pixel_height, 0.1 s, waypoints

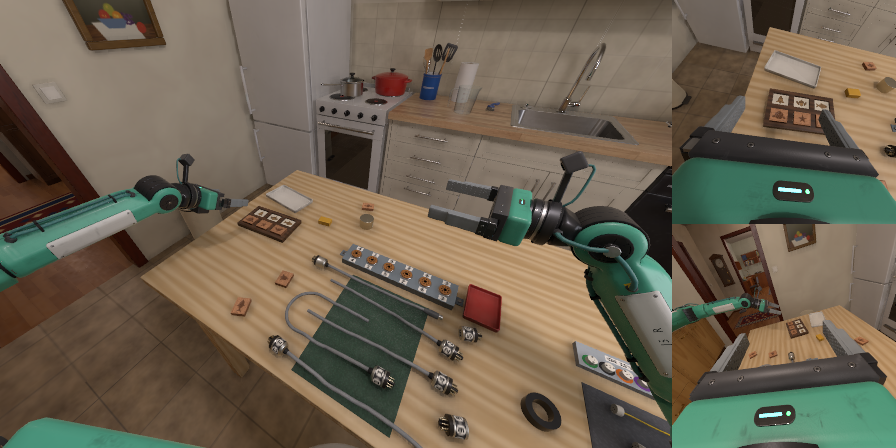R 197 247 363, -83 7 56, 56 8 82, 110. L -330 426 628, 38 54 75, 89 1 -46, 110. Camera 571, 0 65 76, 100 0 0

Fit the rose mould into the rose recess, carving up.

done
